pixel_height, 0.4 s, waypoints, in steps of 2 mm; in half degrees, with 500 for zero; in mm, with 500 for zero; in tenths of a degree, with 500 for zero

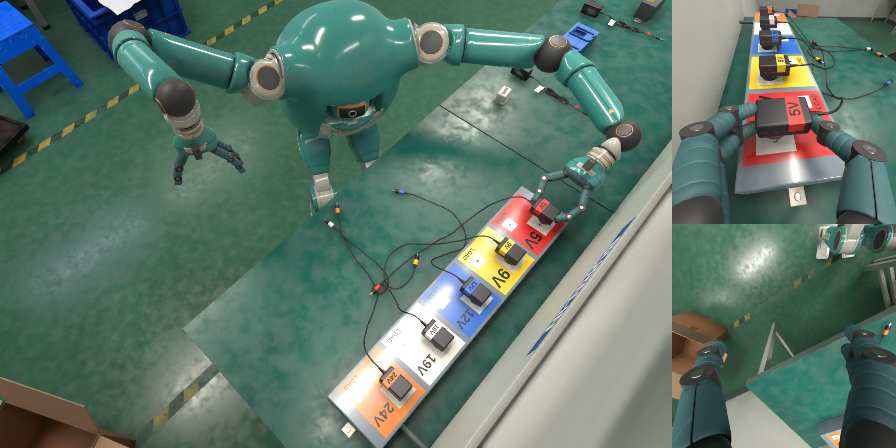R -325 840 636, 0 100 0, 96 0 29, 126, tips 0 -75 146, 12 74 147, -12 74 147. L 494 941 586, -70 47 -53, -60 0 80, 54, tips 0 35 145, 12 -37 146, -12 -35 146. Base. Camera 1841, -3 86 50, 100 3 0

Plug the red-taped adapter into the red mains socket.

R208171501i500500500m500500500 L545210440501500500485t500464487i500532491m500529492
